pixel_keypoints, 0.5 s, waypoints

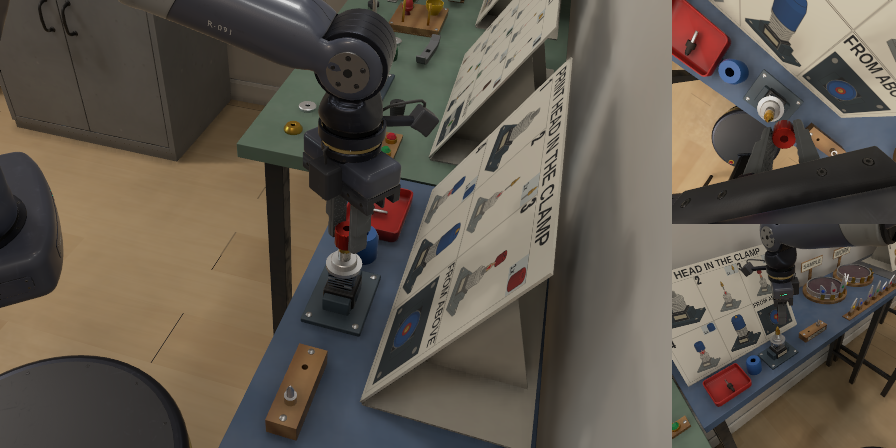R 13 11 749, -2 76 65, 63 52 -58, 27. Camera 638, 3 -76 -65

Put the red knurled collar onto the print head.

R513360522503483509516493532
